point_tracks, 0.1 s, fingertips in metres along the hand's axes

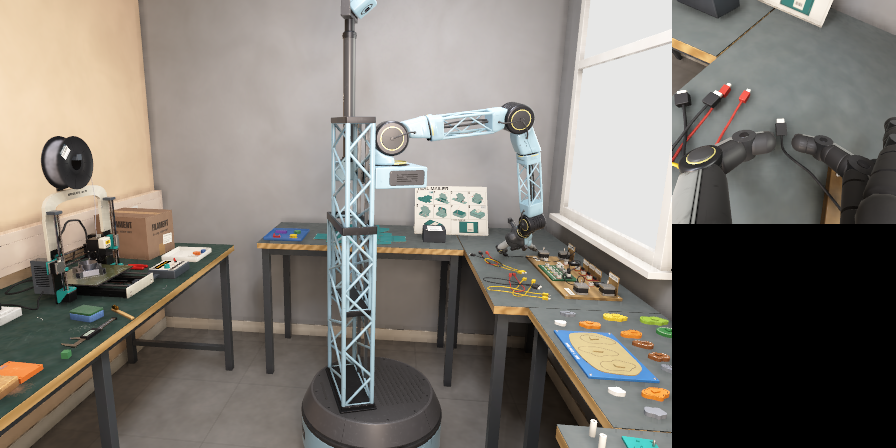R 834 126 2223, -4 49 87, 97 -20 15, 18, tips 0 -22 158, 30 125 156, 0 20 160, -30 124 157. Base. Camera 635, 0 -98 -21
0: (517.0, 237.7, 2.119)
1: (503.9, 249.8, 2.221)
2: (511.0, 248.2, 2.226)
3 thumb: (0.000, -0.022, 0.158)
4 index: (0.030, 0.125, 0.156)
5 middle: (0.000, 0.020, 0.160)
6 ring: (-0.030, 0.124, 0.157)
base: (0.000, 0.000, 0.000)

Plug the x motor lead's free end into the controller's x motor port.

0: (518.4, 242.7, 2.125)
1: (504.1, 254.3, 2.226)
2: (511.0, 252.8, 2.233)
3 thumb: (0.000, -0.021, 0.158)
